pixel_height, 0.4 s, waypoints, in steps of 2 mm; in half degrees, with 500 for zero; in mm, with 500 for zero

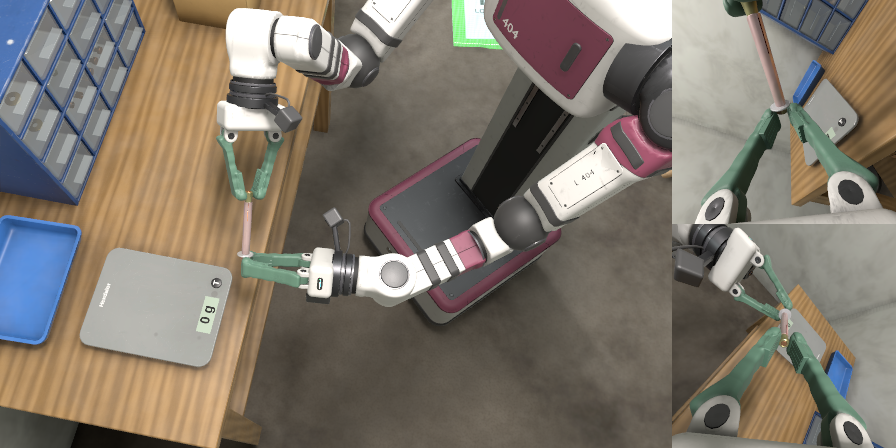R -102 757 357, -7 65 -76, -90 -37 -24, 10. L -100 830 268, -99 0 10, 7 77 64, 11. Camera 1722, 3 93 37, 100 -3 0

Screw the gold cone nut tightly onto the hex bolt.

R248188483499507492510 L251264446500500500489
